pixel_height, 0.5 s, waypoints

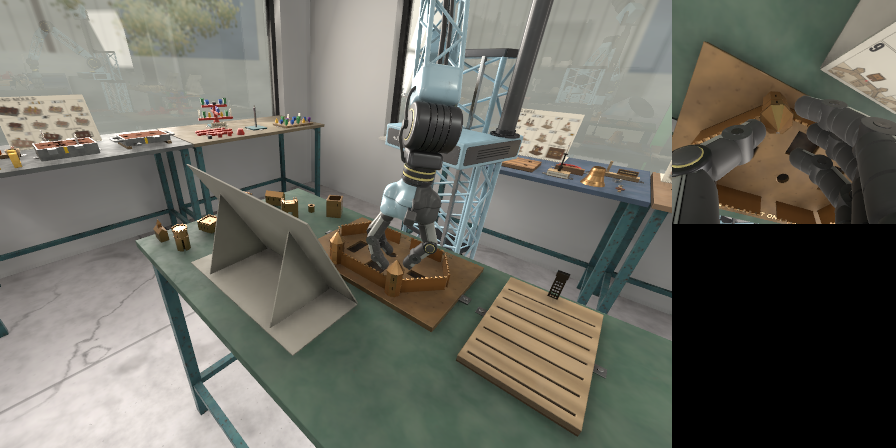R 143 370 558, -10 99 2, -95 -10 29, 42, tips 0 -31 176, 30 19 176, 0 34 179, -30 18 175. Base. Camera 483, 1 47 88, 100 -3 0

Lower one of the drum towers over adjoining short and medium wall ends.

R360224149502471497536t500479500i500529503m500518499r500531503 B500500500
